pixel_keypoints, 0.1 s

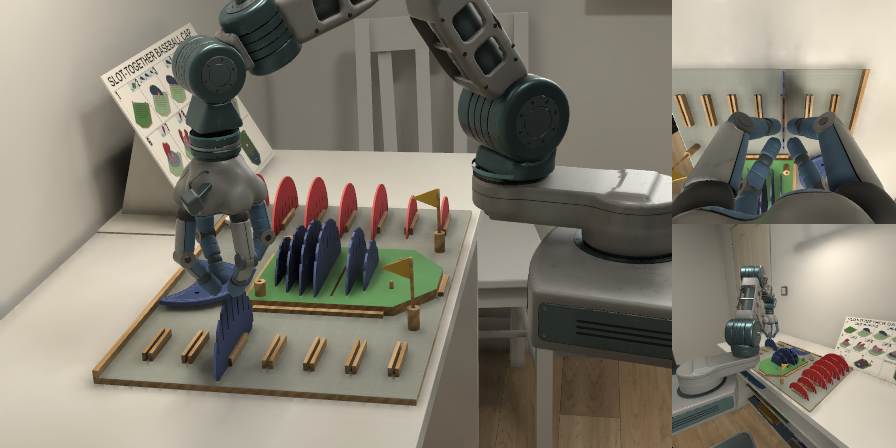R -133 66 1375, 5 93 36, -54 -28 79, 19, tips 0 -19 157, 19 0 157, 0 19 157, -19 0 157. Base. Camera 1426, -5 -93 -36

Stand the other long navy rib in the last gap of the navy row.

R383443501400589499383571502t500499500i501500500m500499500r500500500
